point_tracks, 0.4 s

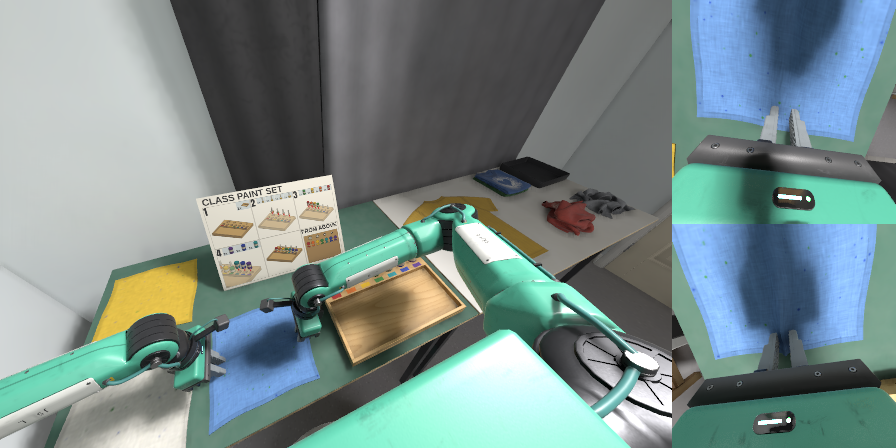R -98 297 611, -21 79 58, -38 -61 69, 16. L -287 350 551, 20 68 71, 38 62 -69, 17. Base. Camera 643, 0 -75 -66
0: (304.7, 307.0, 0.541)
1: (300.9, 338.3, 0.599)
2: (297.4, 325.9, 0.624)
10: (185.6, 352.5, 0.466)
11: (218.5, 373.5, 0.538)
12: (218.2, 357.7, 0.564)
base: (0.000, 0.000, 0.000)

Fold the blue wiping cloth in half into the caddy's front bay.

0: (304.4, 306.8, 0.543)
1: (300.4, 337.2, 0.602)
2: (297.4, 326.5, 0.623)
10: (185.4, 352.5, 0.467)
11: (218.5, 371.8, 0.542)
12: (218.2, 358.6, 0.563)
